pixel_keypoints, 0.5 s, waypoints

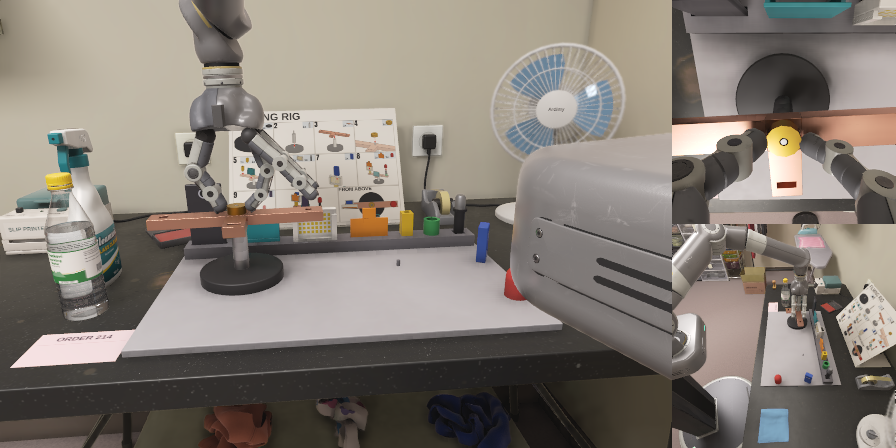R -165 -42 733, 3 95 30, 100 -4 1, 28, tips 0 -27 176, 30 124 157, 0 24 179, -30 125 157. Camera 330, -2 -95 -30

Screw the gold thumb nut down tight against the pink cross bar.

R392350501392461508407462491t500512496i500485511m500485494r500486511
